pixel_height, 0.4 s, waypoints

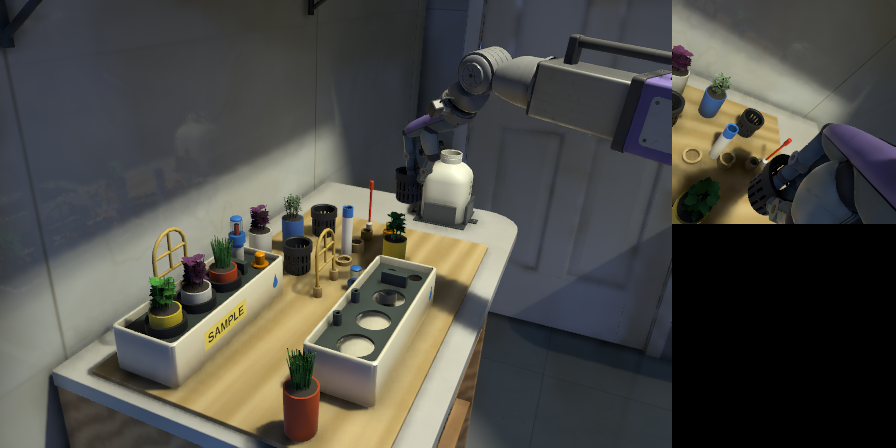R 161 332 976, 0 100 0, -57 0 82, 3, tips 15 39 122, 23 58 122, 6 55 123, -8 28 68, -16 30 58. Camera 519, 1 41 91, 100 -3 0

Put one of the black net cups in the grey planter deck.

R413179207500513500497t501512495i500496499m499493497r500500496l500501500
